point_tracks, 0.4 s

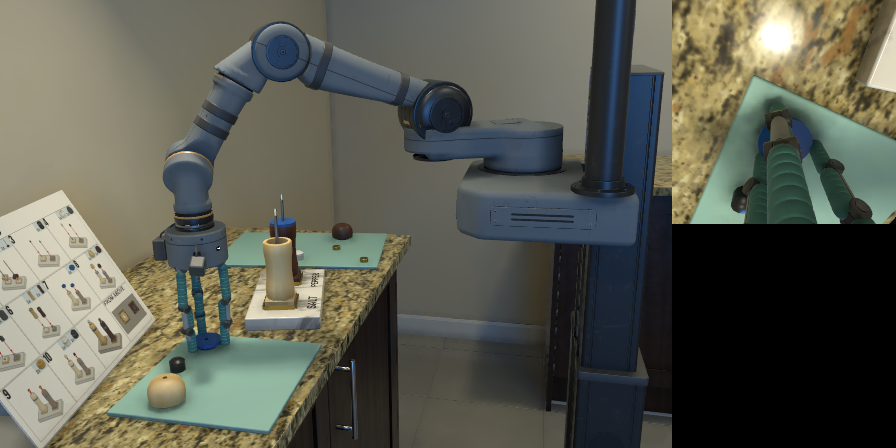R -225 196 1139, 4 96 27, 58 -24 78, 50. Base. Camera 512, -4 -96 -27
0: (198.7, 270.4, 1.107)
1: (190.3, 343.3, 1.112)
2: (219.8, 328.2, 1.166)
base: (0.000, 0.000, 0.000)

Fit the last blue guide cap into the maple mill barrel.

0: (208.5, 224.6, 1.104)
1: (202.0, 297.0, 1.112)
2: (227.5, 285.7, 1.159)
